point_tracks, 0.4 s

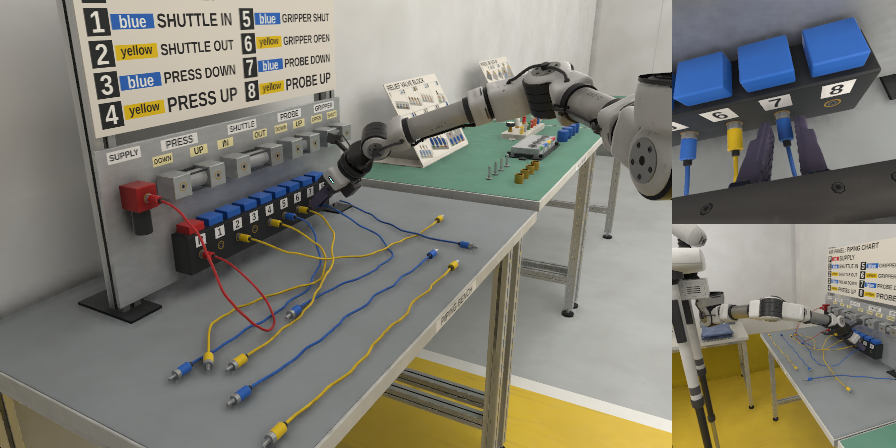R -42 -55 1376, -58 55 60, 53 -30 79, 22. Base. Camera 488, -3 -94 -33
0: (347.2, 169.4, 1.304)
1: (312.4, 202.5, 1.359)
2: (322.3, 197.8, 1.393)
base: (0.000, 0.000, 0.000)

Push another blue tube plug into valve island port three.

0: (352.8, 161.0, 1.288)
1: (317.1, 194.9, 1.343)
2: (328.0, 190.0, 1.378)
